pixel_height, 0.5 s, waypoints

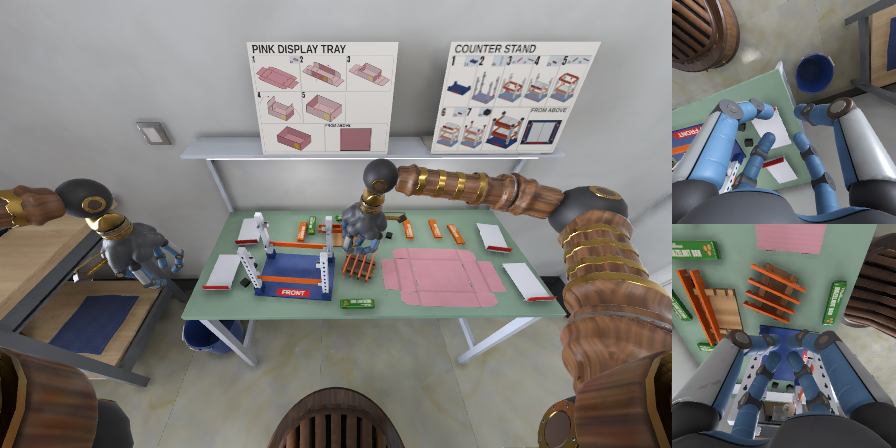R 64 581 463, -15 99 5, -67 -6 -74, 19, tips 0 -20 179, 19 0 178, 0 19 178, -19 0 179. L -518 578 360, 0 100 0, -91 0 -42, 47, tips 0 33 179, 33 0 179, 0 -33 179, -33 0 179. Base. Head 0 46. Camera 766, 0 72 69, 100 0 0

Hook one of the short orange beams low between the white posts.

R372258083494547506501t500500500i500500500m500500500r500500500 L160271187500500500501t500501501i500500500m500500500r500500500 B500500500
